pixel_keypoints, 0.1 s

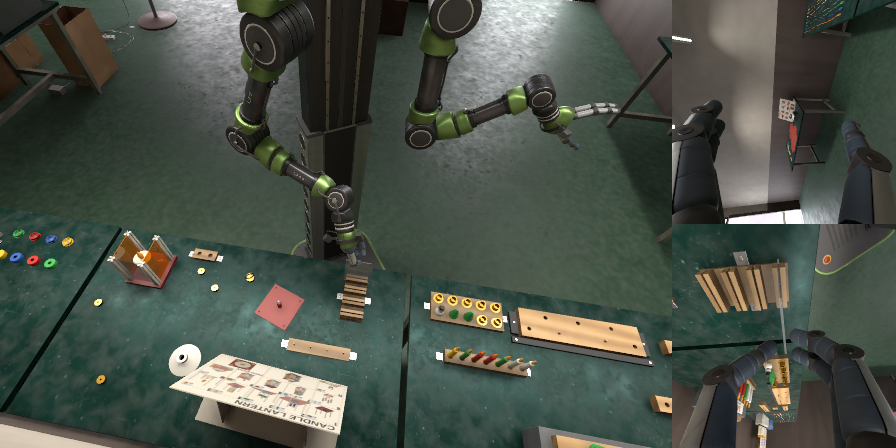R 78 112 1148, 34 59 73, 15 -80 58, 14, tips 0 -16 145, 12 15 147, -12 15 146. L 784 -291 1052, 98 20 6, -17 55 82, 126, tips 0 75 145, 12 -74 147, -12 -74 147. Base. Camera 1176, 3 -58 -81

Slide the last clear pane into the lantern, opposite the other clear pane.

R511519500521558498523541503t500500500i500500500m500500500 L717343500 B500500500
